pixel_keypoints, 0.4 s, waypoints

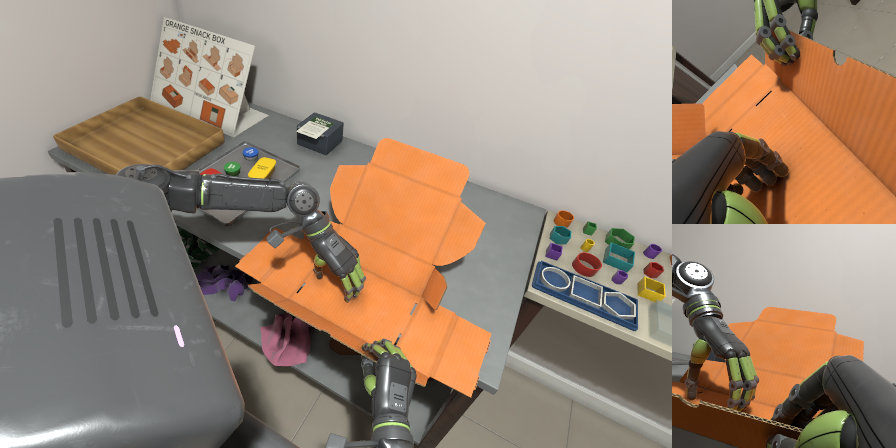R 61 247 723, -28 -15 95, 41 -91 -2, 0, tips 16 41 123, 21 52 125, 5 53 125, -12 54 121, -28 53 109. L -5 141 862, -4 70 71, -79 -46 41, 72, tips 13 -3 124, 21 -90 125, 5 -90 125, -12 -91 121, -27 -90 109. Base. Camera 1564, 6 -71 -70

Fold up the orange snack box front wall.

R557742499528697499532683499t502517492i499490496m500495498r500498499l500498500 L498545514481581511510610515t502499500i500501500m499500501r500500500l499497499 B500500500
